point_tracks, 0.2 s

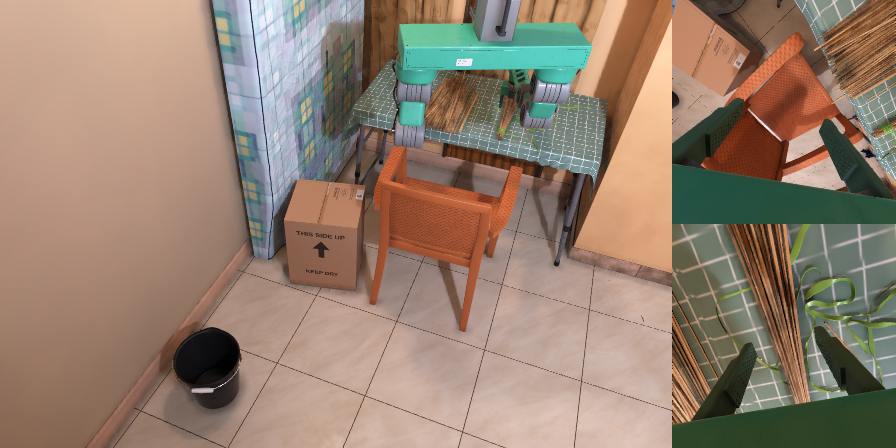R 859 -576 2646, 8 59 80, 92 27 -30, 77. L 348 -595 2373, 1 73 69, 97 -18 18, 104. Base. Camera 2217, -1 -73 -69
0: (512.8, 87.4, 2.550)
1: (498.5, 104.7, 2.661)
2: (518.3, 108.8, 2.632)
10: (415.8, 64.0, 2.291)
11: (426.3, 87.2, 2.385)
12: (400.1, 91.1, 2.362)
base: (0.000, 0.000, 0.000)

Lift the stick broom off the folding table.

0: (510.9, 93.2, 2.578)
1: (496.9, 110.0, 2.688)
2: (516.5, 114.1, 2.660)
